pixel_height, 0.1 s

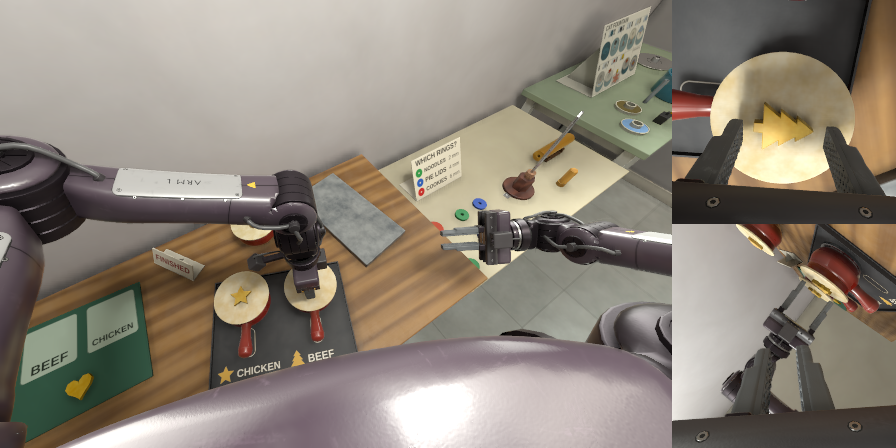R 244 504 297, -99 16 1, 10 66 -74, 19. L -66 588 239, 0 100 1, -19 -1 98, 64. Base. Camera 690, 0 83 56, 100 0 0

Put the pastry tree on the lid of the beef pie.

R446239186500500500500 L302275130500500500501 B500500500
